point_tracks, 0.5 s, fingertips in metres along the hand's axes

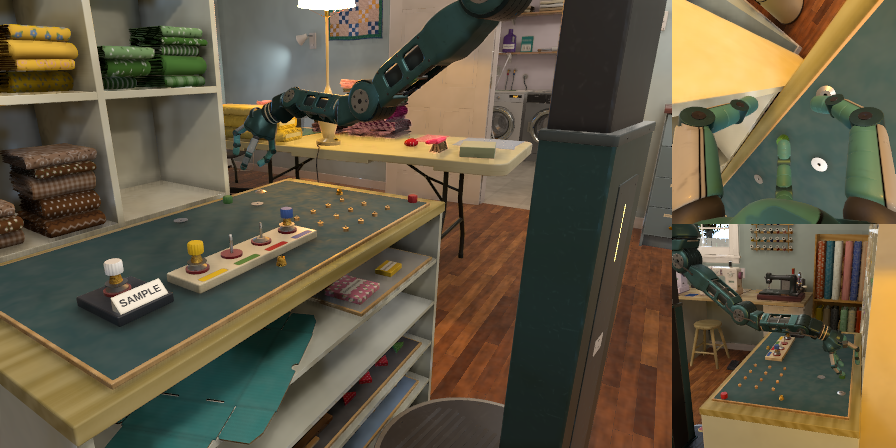R -261 -189 1365, -45 76 47, 76 60 -25, 70, tips 0 -43 151, 38 22 152, -37 22 152. Base. Camera 1145, -1 -95 -32
0: (261.5, 123.3, 1.309)
1: (235.5, 149.9, 1.376)
2: (257.2, 167.2, 1.353)
3 thumb: (0.000, -0.043, 0.151)
4 index: (0.038, 0.022, 0.152)
5 middle: (-0.037, 0.022, 0.152)
base: (0.000, 0.000, 0.000)

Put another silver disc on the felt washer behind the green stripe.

0: (262.1, 136.5, 1.321)
1: (236.3, 162.4, 1.388)
2: (257.8, 179.7, 1.365)
4 index: (0.037, 0.022, 0.152)
base: (0.000, 0.000, -0.001)
